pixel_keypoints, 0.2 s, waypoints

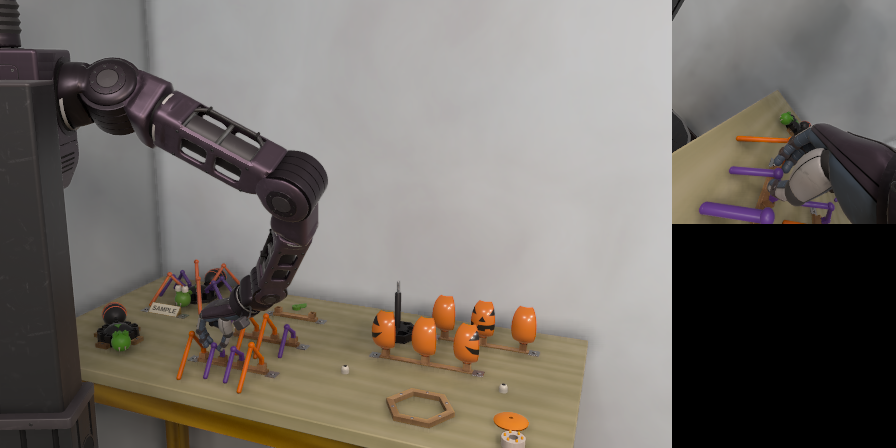R -240 236 1327, -14 87 47, -90 -31 29, 15, tips 13 25 104, 20 54 105, 5 53 105, -8 34 55, -18 33 50. Base. Camera 611, 0 -97 -24

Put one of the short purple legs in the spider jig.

R382602500384680501373673499t500504500i500496500m500495500r500500500l501500500
